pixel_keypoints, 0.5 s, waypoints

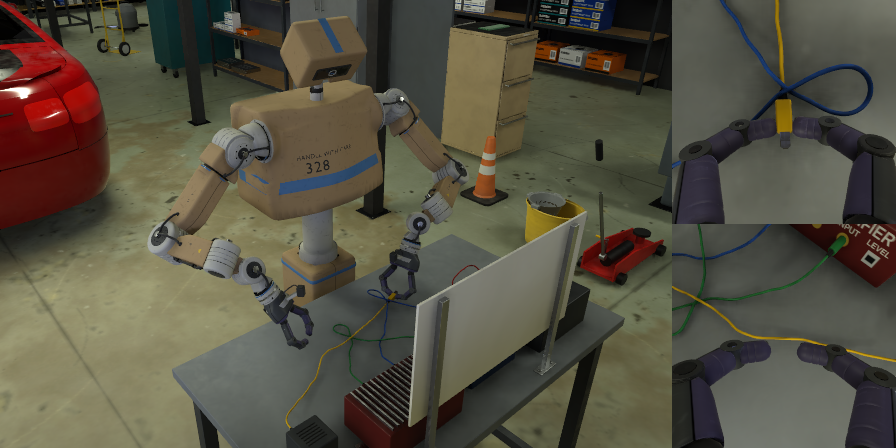R -66 288 1468, 61 75 26, -20 47 -86, 21, tips 0 -19 130, 0 19 130. L 170 220 1756, -31 95 7, -77 -29 56, 11, tips 0 14 130, 0 -13 131. Base. Camera 1054, -1 -88 -48

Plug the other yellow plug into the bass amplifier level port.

R443620500476661502471679498i500500500 L572544468555601459560603460t500494496i500511493 B500500500
